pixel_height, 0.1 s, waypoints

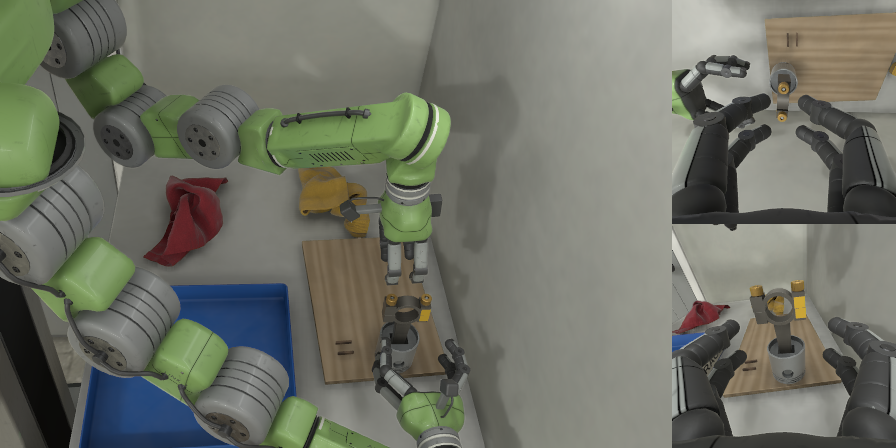R 216 875 601, -10 9 99, 99 8 9, 88, tips 18 -52 146, 18 52 146, -18 51 146, -18 -51 147. L 175 750 674, 11 99 1, -9 0 100, 26, tips 18 21 147, 18 -21 147, -18 -21 146, -18 21 147. Base. Camera 1011, 7 71 70, 99 -10 0

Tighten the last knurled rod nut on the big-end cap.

done
